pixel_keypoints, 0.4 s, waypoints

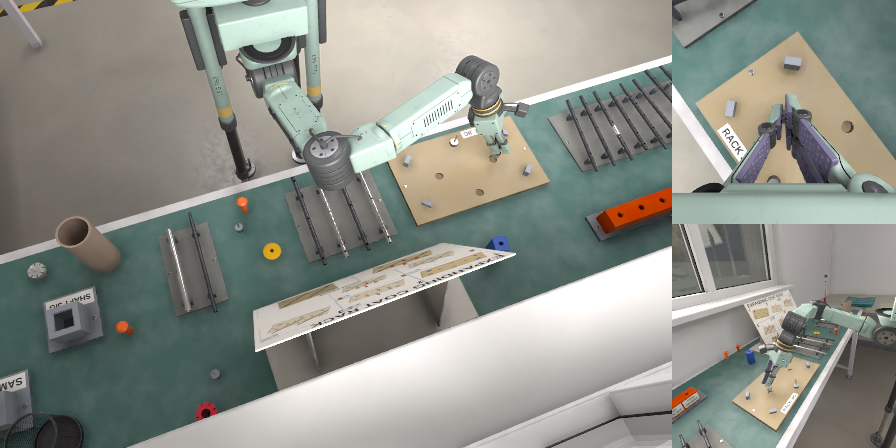R 409 -193 1217, 45 49 74, -28 87 -40, 3. Base. Camera 1094, 2 -41 -91

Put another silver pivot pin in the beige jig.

R651339505662381503661389505 B500500500
